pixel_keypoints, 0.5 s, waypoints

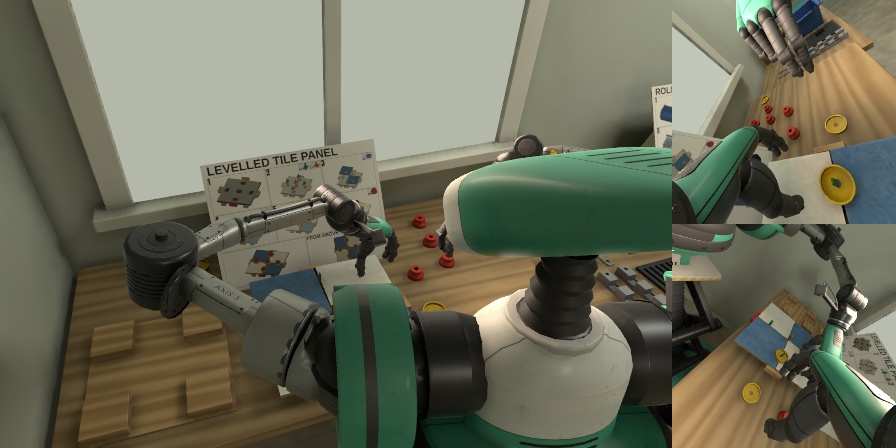R 263 43 965, -1 80 61, -95 18 -24, 64, tips 15 7 124, 24 86 126, 7 86 125, -10 40 66, -21 39 59. L 85 84 1025, 0 79 61, -77 39 -51, 65, tips 15 -7 125, 24 -86 126, 6 -86 125, -10 -40 66, -21 -39 59. Base. Camera 798, 0 -80 -60

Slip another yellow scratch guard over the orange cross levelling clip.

R685428496689497496652510495t500500500i500500500m500500500r500500499l500500500 L605528492592613481605573502t500500500i500501500m500500500r500500500l499500499 B500500500
